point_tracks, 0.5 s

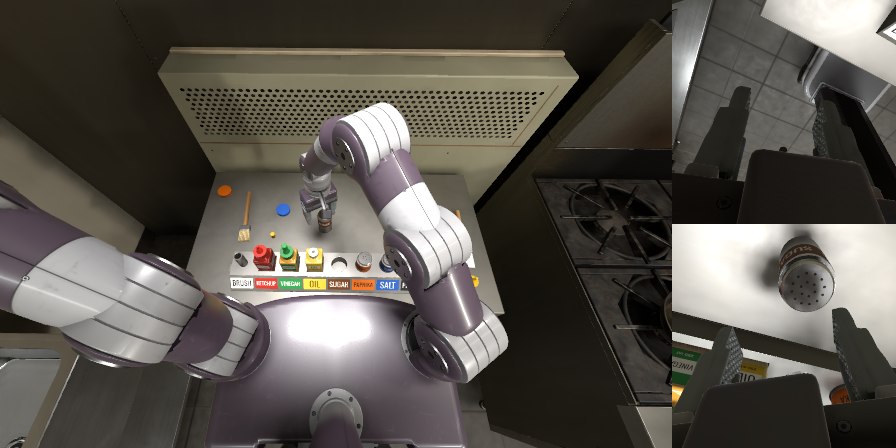R -49 -30 811, -1 51 86, 89 -39 24, 70. L -454 164 612, 1 50 87, 97 -23 12, 49. Base. Head 0 60. Camera 1686, 0 -50 -87
0: (317.1, 189.7, 0.708)
1: (306.0, 219.0, 0.801)
2: (332.0, 207.9, 0.822)
10: (101.7, 276.3, 0.508)
11: (157.2, 288.9, 0.616)
12: (125.9, 296.6, 0.607)
base: (0.000, 0.000, 0.000)
head: (0.001, 1.050)

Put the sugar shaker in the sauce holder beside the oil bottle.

0: (323.4, 186.5, 0.728)
1: (312.0, 215.7, 0.820)
2: (336.8, 204.1, 0.843)
10: (101.8, 276.3, 0.508)
11: (157.2, 289.0, 0.616)
12: (126.0, 296.7, 0.607)
